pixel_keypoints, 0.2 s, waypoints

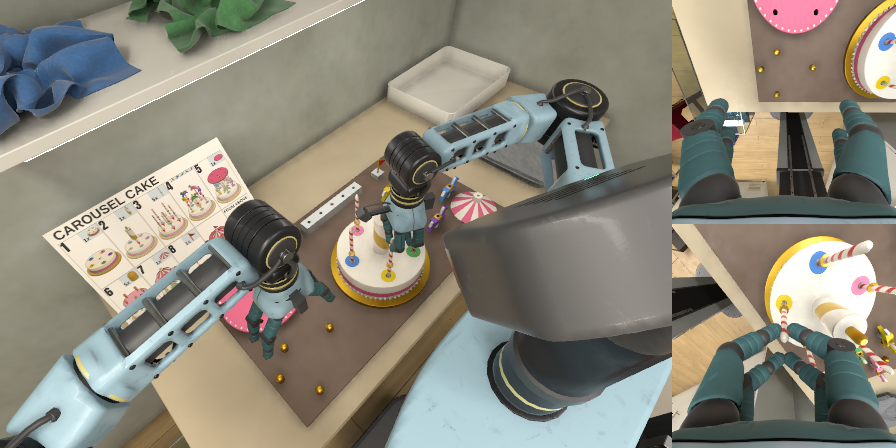R 132 34 723, 6 61 79, -25 -76 60, 4, tips 18 -9 131, 19 11 131, -19 6 130, -19 -6 130. L -71 150 581, 6 62 79, 72 -57 40, 112, tips 19 66 131, 19 -66 131, -19 -66 131, -19 66 131. Base. Camera 1664, -6 -61 -79

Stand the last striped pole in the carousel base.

R567469507564531509561520503t500504498i500493498m500494498r500505498 L443581500 B500500500
